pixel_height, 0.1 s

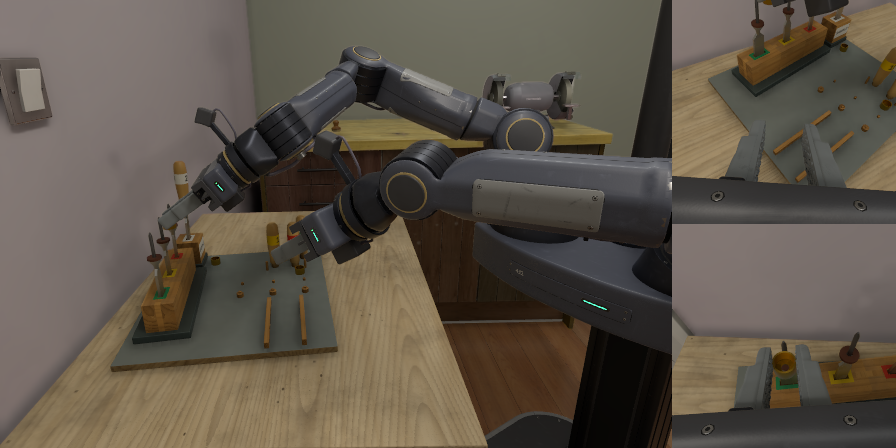R -267 230 671, -82 55 -11, -13 0 99, 19. L -68 245 565, -68 55 49, 59 0 81, 31. Base. Camera 436, -1 35 94, 100 3 0

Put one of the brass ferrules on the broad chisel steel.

R169216207500500501490 L290248191 B500500500
